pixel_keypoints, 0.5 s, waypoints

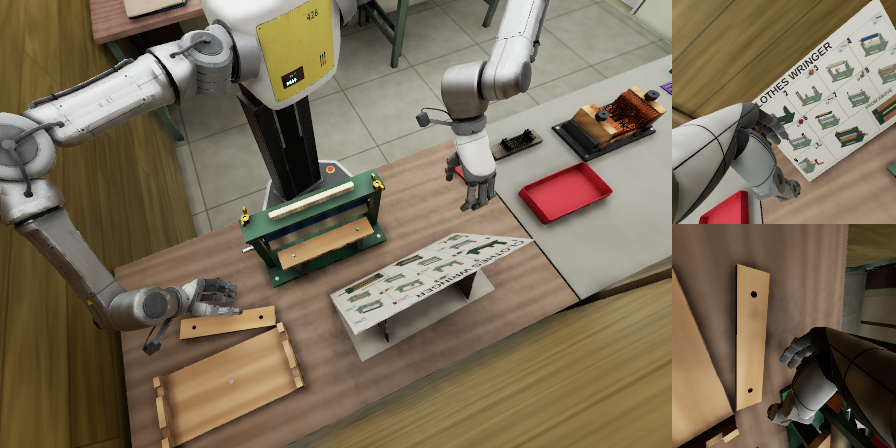R -265 205 796, 79 29 54, -47 -27 84, 66, tips 12 10 134, 25 92 135, 6 92 135, -11 93 131. L 284 -78 726, 6 44 90, -39 -82 43, 67, tips 12 -10 134, 25 -93 136, 7 -92 135, -12 -93 131. Base. Camera 1687, -5 -44 -90

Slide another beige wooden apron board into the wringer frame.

R346615462386659508381612492t500500500i500500500m500500500r500500500 L638401500609426502631473498t500500500i500500500m500500500r500500500 B500500500
